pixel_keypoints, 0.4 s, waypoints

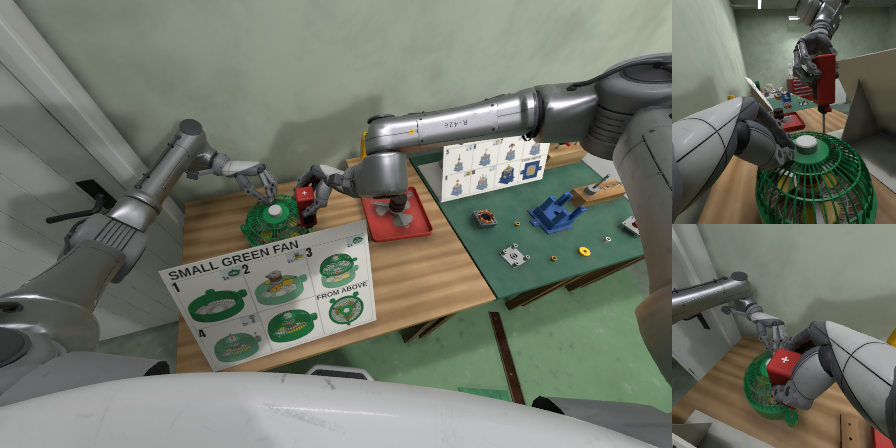R -79 -49 633, -59 60 53, -33 -79 52, 35, tips 14 24 133, 26 75 135, 7 76 135, -11 74 131. L -197 -72 773, 47 79 40, -88 44 18, 0, tips 18 -44 134, 25 -55 135, 7 -54 135, -10 -59 131. Base. Head 5 56. Camera 731, 0 -56 -83

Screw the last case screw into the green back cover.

R494399468467466474462447463t505541485i496478493m499488495r500494499 L409414516430470512436466513t500496499i499503499m500500500r499503500 E500500
